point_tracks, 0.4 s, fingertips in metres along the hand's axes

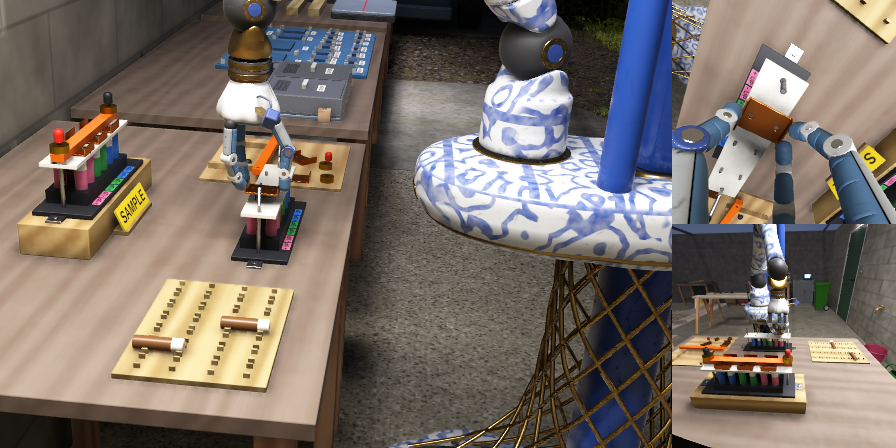R -132 -71 1301, -6 92 40, -99 -9 6, 39, tips 0 -55 152, 12 7 150, -12 7 150. Base. Camera 557, 5 -92 -39
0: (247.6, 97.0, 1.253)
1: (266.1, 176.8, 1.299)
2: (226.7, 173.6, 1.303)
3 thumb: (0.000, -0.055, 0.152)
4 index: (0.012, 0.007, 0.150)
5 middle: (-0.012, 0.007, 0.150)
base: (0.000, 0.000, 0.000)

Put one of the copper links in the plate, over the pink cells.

0: (248.9, 100.2, 1.255)
1: (262.3, 179.5, 1.301)
2: (232.7, 177.0, 1.304)
3 thumb: (0.000, -0.046, 0.152)
4 index: (0.010, 0.002, 0.148)
5 middle: (-0.010, 0.002, 0.148)
